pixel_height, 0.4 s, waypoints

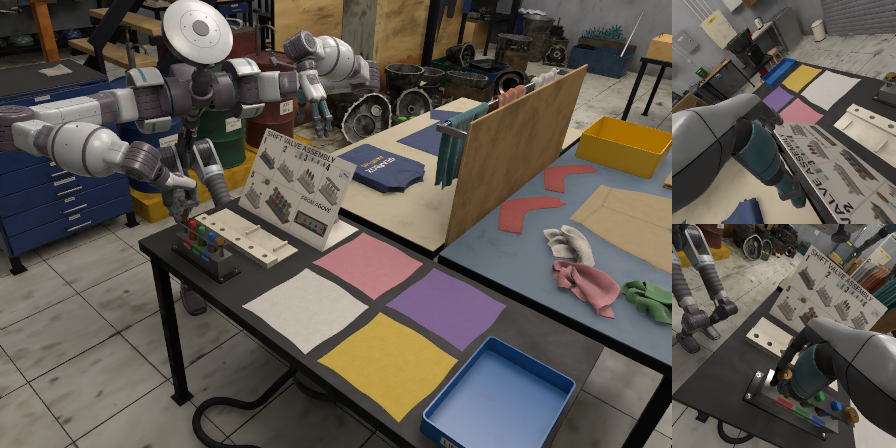R -429 808 1298, 0 100 0, 65 0 76, 7, tips 15 39 153, 29 77 154, 9 55 88. L -51 597 1546, 0 100 0, -54 0 84, 119, tips 22 14 152, 30 -130 154, 6 -130 154. Base. Camera 941, 3 53 85, 100 -5 0

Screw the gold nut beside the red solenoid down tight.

R182213134500501500509t503495500i496508501m500500499 L310124344 B500500500
